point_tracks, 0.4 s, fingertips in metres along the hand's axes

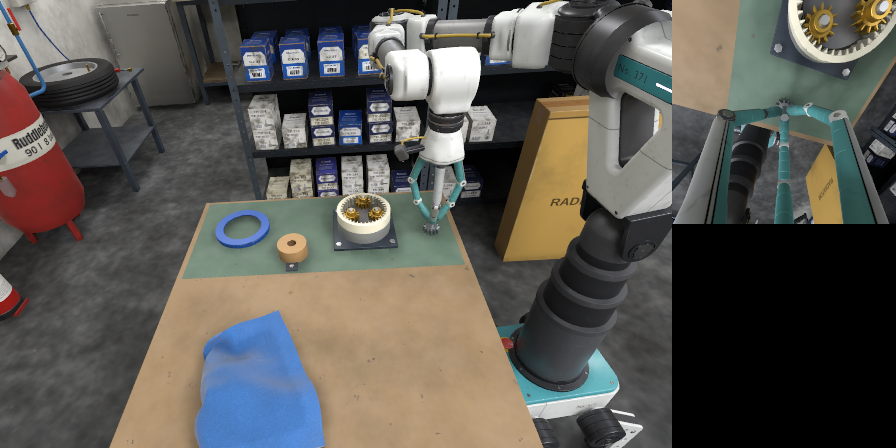R 200 -15 794, 6 76 65, 20 -64 74, 9, tips 0 -10 199, 9 6 199, -10 6 199. Base. Camera 1374, -6 -76 -65
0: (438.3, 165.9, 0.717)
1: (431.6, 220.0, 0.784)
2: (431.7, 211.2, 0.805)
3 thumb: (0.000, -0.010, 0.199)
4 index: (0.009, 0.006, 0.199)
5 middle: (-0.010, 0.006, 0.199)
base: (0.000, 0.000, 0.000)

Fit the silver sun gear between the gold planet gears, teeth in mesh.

0: (436.1, 149.7, 0.697)
1: (429.5, 205.3, 0.766)
2: (429.6, 199.4, 0.781)
3 thumb: (0.000, -0.001, 0.196)
4 index: (-0.002, -0.001, 0.194)
5 middle: (0.003, -0.003, 0.194)
